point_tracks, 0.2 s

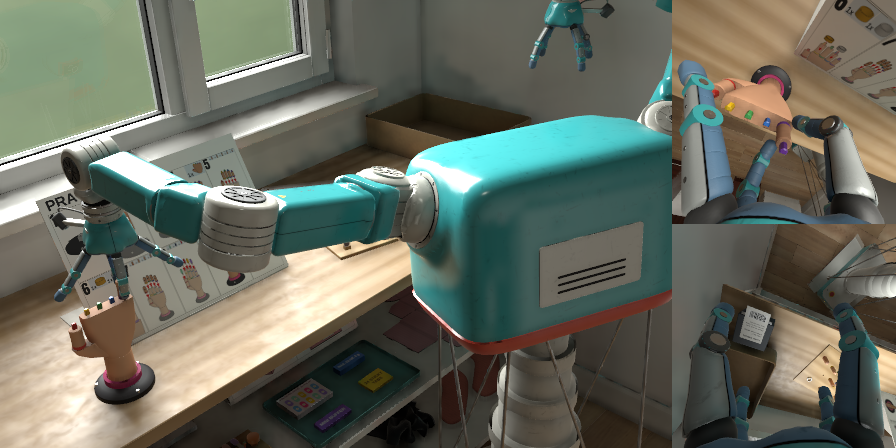R 497 -365 1660, 7 89 46, -93 22 -28, 126, tips 0 -73 123, 72 0 123, 0 72 123, -72 0 123. L -344 98 1203, 6 88 47, -43 -40 81, 28, tips 0 21 123, 93 0 111, 0 -21 123, -96 0 109. Base. Camera 797, -7 -89 -46
0: (564.2, 2.1, 1.605)
1: (587.9, 52.6, 1.680)
2: (531.7, 62.7, 1.639)
3: (0.000, -0.073, 0.123)
4: (0.072, 0.000, 0.123)
5: (0.000, 0.072, 0.123)
6: (-0.072, 0.000, 0.123)
10: (104.6, 217.8, 1.146)
11: (117.0, 277.1, 1.222)
12: (123.1, 291.2, 1.183)
13: (0.000, 0.021, 0.123)
14: (0.093, 0.000, 0.111)
15: (0.000, -0.021, 0.123)
16: (-0.096, 0.000, 0.109)
base: (0.000, 0.000, 0.000)

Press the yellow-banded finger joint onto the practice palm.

0: (564.2, 2.1, 1.605)
1: (587.9, 52.6, 1.681)
2: (531.7, 62.7, 1.639)
10: (102.6, 207.9, 1.139)
11: (115.1, 268.0, 1.215)
12: (121.2, 282.1, 1.175)
14: (0.096, 0.000, 0.109)
15: (0.000, -0.021, 0.122)
